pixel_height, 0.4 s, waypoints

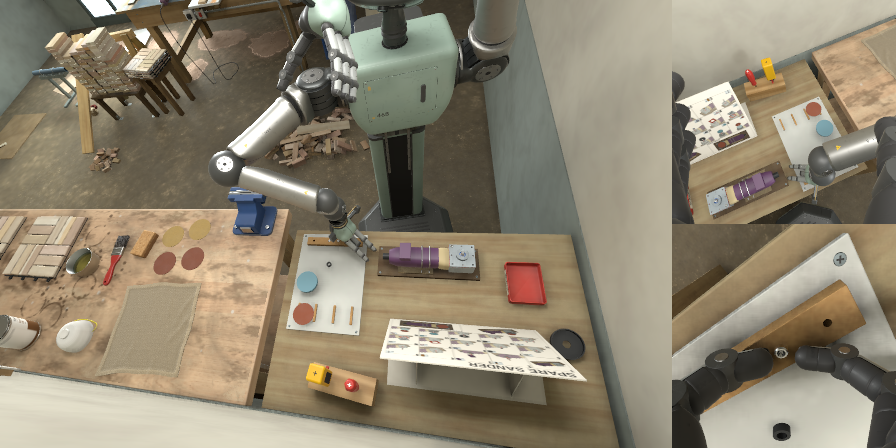R -182 1073 534, 2 100 -2, 79 -3 -61, 13, tips 0 -16 128, 23 102 129, 0 15 131, -23 101 130. L -123 380 508, -35 61 -71, -83 15 53, 126, tips 0 76 145, 23 -74 147, 0 -74 147, -23 -74 147. Base. Camera 1087, -18 85 49, 98 21 0

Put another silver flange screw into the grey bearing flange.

R347241012500499500491t500504501i500500500m500495500r500501499 L311086707500500500500 B500500500
